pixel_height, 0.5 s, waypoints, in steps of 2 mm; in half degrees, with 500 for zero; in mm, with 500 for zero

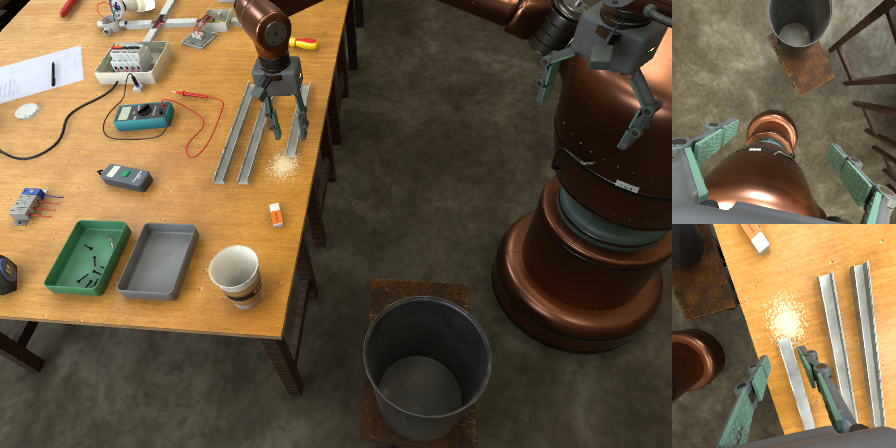R -177 749 857, 0 100 0, -99 0 12, 50. L 351 546 596, 0 100 0, -62 0 78, 138. Camera 1592, -7 79 60, 100 9 0

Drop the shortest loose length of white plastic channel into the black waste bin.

R292136400501498499500 L581121523500500500500
